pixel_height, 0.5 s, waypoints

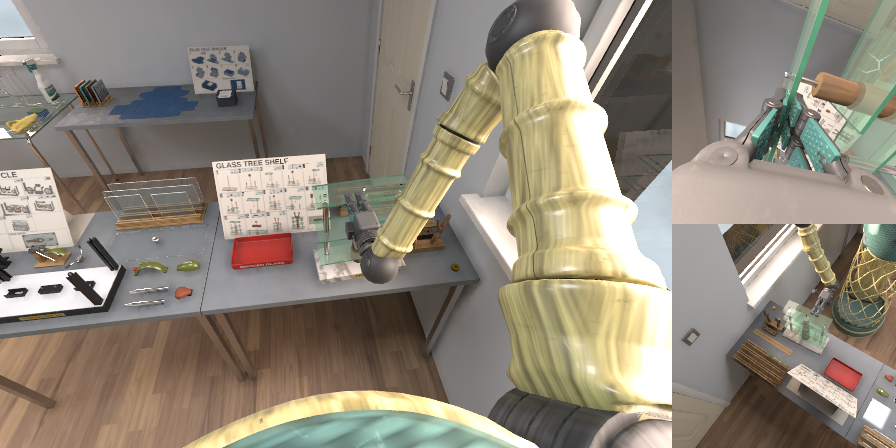R 51 563 660, -21 -2 98, 0 100 2, 6. Base. Head -23 45. Camera 892, 0 71 71, 100 0 0

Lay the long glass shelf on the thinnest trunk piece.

R354201326501500500494 B500500500 E501500
